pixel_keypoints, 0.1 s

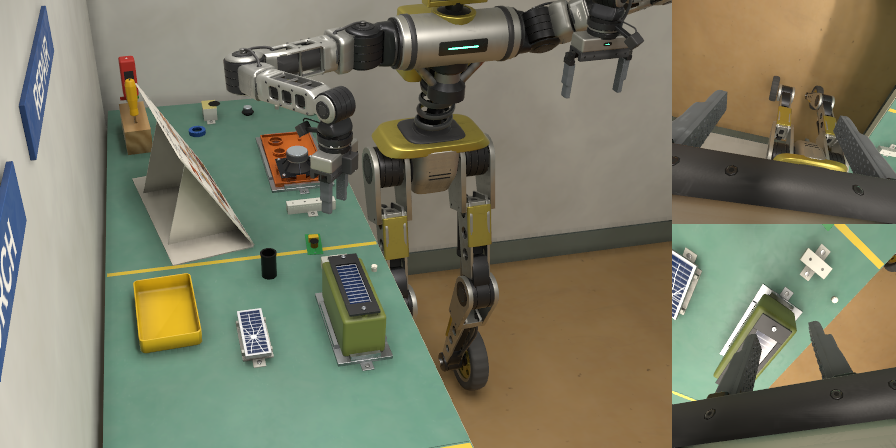R -3 -47 1666, -1 84 54, 48 -47 74, 50. L 538 -284 1740, -1 84 54, -96 14 -23, 110. Base. Camera 1090, 1 -84 -54

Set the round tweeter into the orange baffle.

R498384500 L764215500 B501500470
